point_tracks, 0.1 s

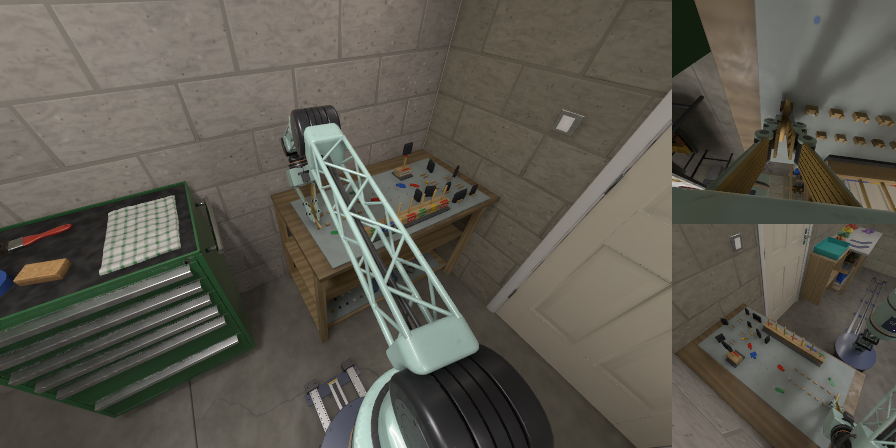R -101 -33 1199, 27 94 21, 88 -33 34, 9. Base. Camera 860, 0 -72 -70
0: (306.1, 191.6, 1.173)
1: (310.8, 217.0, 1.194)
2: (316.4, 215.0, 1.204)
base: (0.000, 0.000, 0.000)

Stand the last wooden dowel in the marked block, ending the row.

0: (305.7, 189.3, 1.158)
1: (311.7, 214.5, 1.186)
2: (315.5, 213.1, 1.193)
